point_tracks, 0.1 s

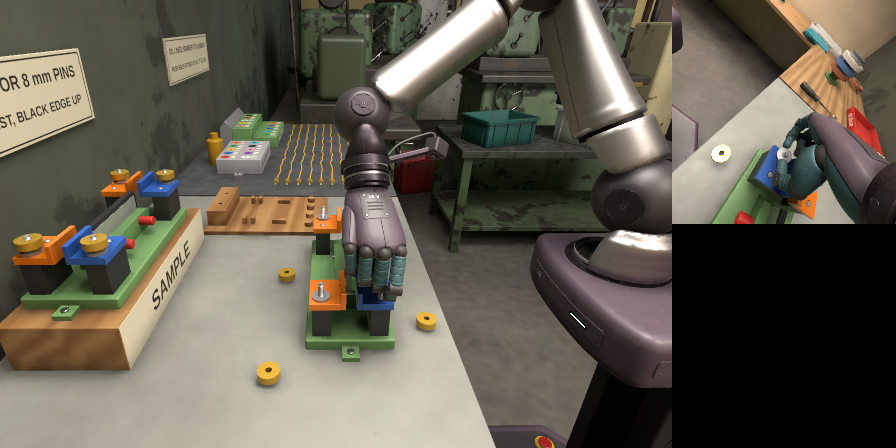R 61 90 553, -1 90 44, 13 44 -89, 9, tips 17 29 107, 18 62 108, 7 44 67, -10 41 60, -21 40 54. Base. Camera 408, 1 -90 -44
0: (387.0, 208.0, 0.500)
1: (378.5, 284.1, 0.565)
2: (383.4, 296.8, 0.540)
3: (0.017, 0.029, 0.107)
4: (0.018, 0.062, 0.108)
5: (0.007, 0.044, 0.067)
6: (-0.010, 0.041, 0.060)
7: (-0.021, 0.040, 0.054)
base: (0.000, 0.000, 0.000)

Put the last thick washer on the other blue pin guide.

0: (386.8, 216.4, 0.505)
1: (378.6, 291.7, 0.569)
2: (382.9, 303.0, 0.546)
3: (0.017, 0.031, 0.105)
4: (0.019, 0.058, 0.106)
